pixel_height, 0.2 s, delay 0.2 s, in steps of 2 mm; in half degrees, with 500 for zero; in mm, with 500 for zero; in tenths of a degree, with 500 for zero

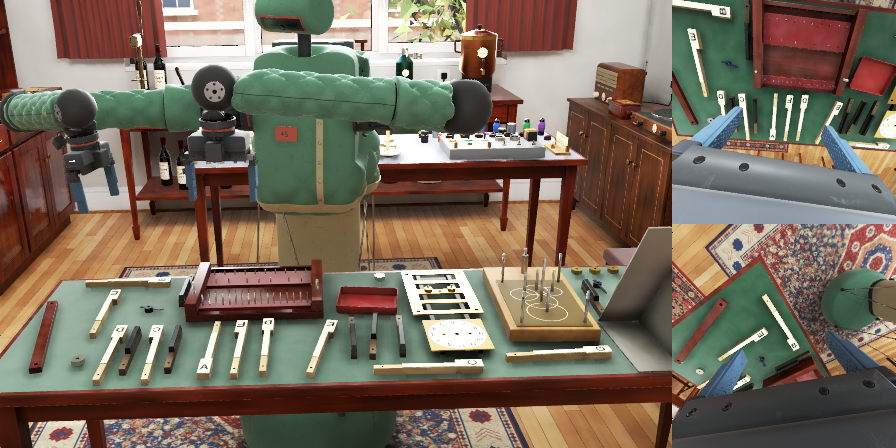R -546 479 1511, 11 99 1, 28 -4 96, 110. L -228 410 1311, 0 100 0, 99 0 -10, 110. Base. Camera 1490, 0 34 94, 100 1 0

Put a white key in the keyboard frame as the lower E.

R103197507499484505500 L222193540 B500500500
